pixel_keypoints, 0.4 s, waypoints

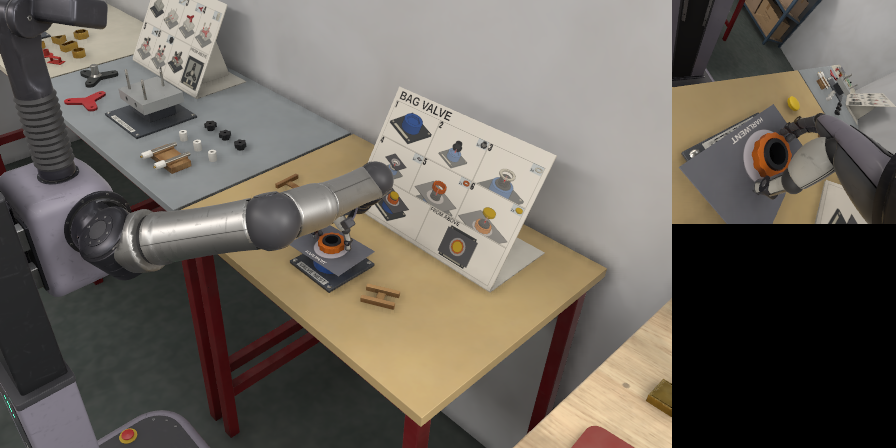R -8 32 1385, 2 81 59, -79 -35 50, 66, tips 12 -1 104, 20 78 105, 5 78 105, -8 35 51. Base. Camera 1766, -1 -81 -59

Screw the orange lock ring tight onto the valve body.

R494450500512515525476529476t500500500i500500500m500501500r500499504 B500500500
